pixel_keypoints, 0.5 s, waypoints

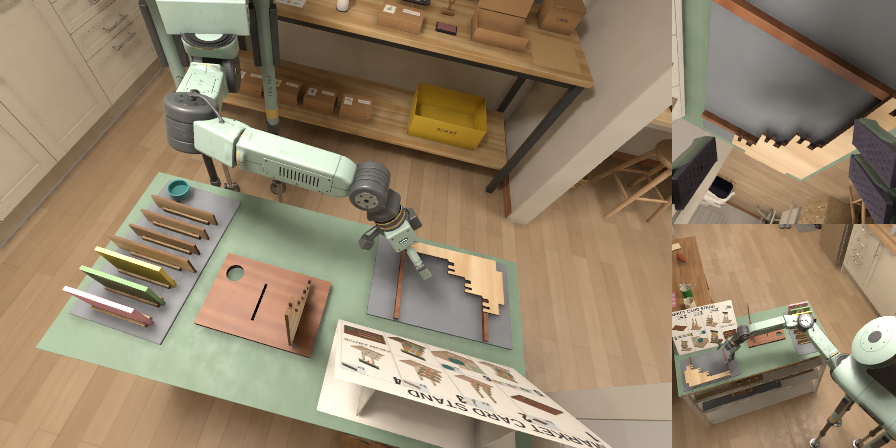R 187 78 731, 51 59 62, -19 -63 75, 92. Base. Camera 762, 10 -51 -85

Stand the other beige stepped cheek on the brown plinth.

R610508597623576616623517573 B500500500
